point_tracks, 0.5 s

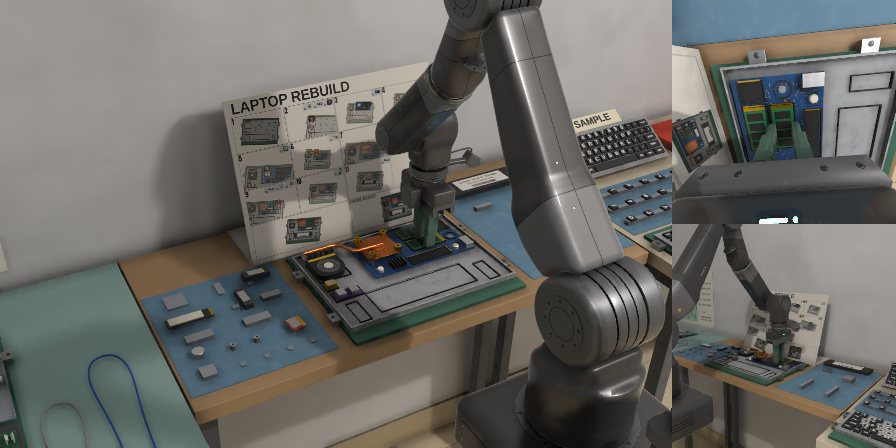R 165 22 1495, 1 85 53, 46 46 -76, 21. Base. Camera 835, -1 -85 -52
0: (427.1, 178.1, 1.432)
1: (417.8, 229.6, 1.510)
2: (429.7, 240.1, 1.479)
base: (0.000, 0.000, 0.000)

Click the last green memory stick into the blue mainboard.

0: (426.9, 177.5, 1.431)
1: (415.2, 227.0, 1.516)
2: (431.4, 241.5, 1.473)
